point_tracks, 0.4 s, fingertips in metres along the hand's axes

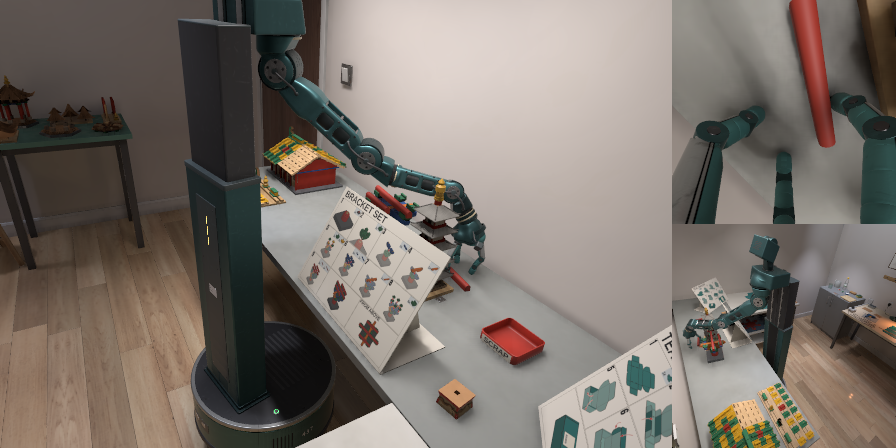R 388 128 1357, -5 89 45, -88 -25 39, 74, tips 0 -31 158, 52 30 157, -38 22 158. Base. Camera 729, 5 -89 -45
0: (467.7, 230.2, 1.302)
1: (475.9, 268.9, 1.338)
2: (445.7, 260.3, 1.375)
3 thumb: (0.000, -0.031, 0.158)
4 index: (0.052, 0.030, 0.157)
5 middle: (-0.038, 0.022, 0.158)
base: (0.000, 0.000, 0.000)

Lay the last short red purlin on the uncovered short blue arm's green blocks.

0: (467.5, 230.8, 1.303)
1: (471.3, 268.3, 1.344)
2: (449.2, 261.9, 1.371)
3 thumb: (0.000, -0.012, 0.151)
4 index: (0.045, 0.026, 0.154)
5 middle: (-0.024, 0.013, 0.153)
